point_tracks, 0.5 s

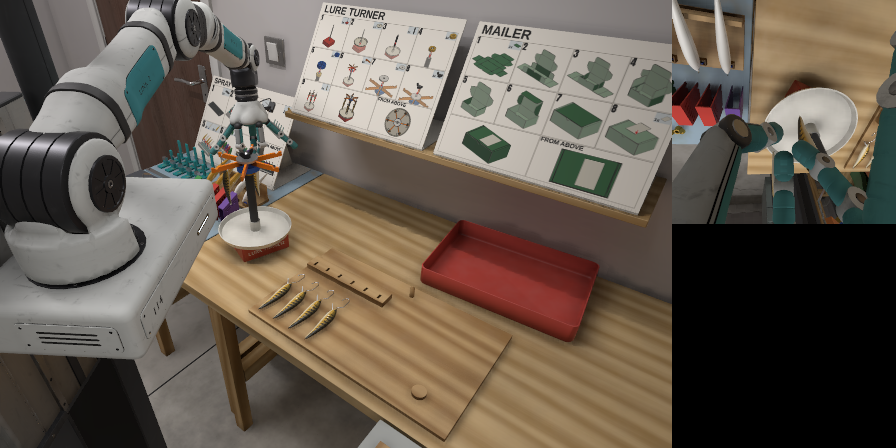R -224 -184 1252, 5 92 38, 9 37 -92, 14, tips 0 -15 146, 113 -37 129, 9 12 146, -9 12 146, -112 -37 130. Base. Camera 1561, -1 -83 -56
0: (247.4, 110.5, 1.206)
1: (253.2, 153.9, 1.267)
2: (252.3, 156.9, 1.236)
3: (0.000, -0.015, 0.146)
4: (0.113, -0.037, 0.129)
5: (0.009, 0.012, 0.146)
6: (-0.009, 0.012, 0.146)
7: (-0.112, -0.037, 0.130)
base: (0.000, 0.000, 0.000)

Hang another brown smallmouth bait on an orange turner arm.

0: (245.3, 101.0, 1.204)
1: (251.1, 143.8, 1.274)
2: (249.9, 148.0, 1.233)
3: (0.000, -0.022, 0.146)
4: (0.113, -0.036, 0.129)
5: (0.013, 0.018, 0.146)
6: (-0.013, 0.018, 0.146)
7: (-0.113, -0.037, 0.129)
